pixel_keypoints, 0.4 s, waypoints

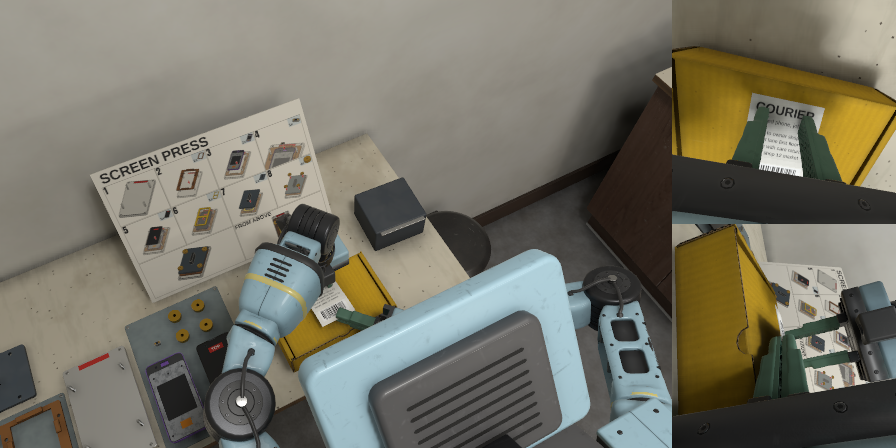R 14 173 1150, -93 -28 26, -4 -59 -80, 0. L -34 119 1184, 2 53 85, 88 -41 24, 30. Base. Camera 1148, -2 -54 -84

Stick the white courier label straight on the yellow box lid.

R566666500506640502506630498 L479549508
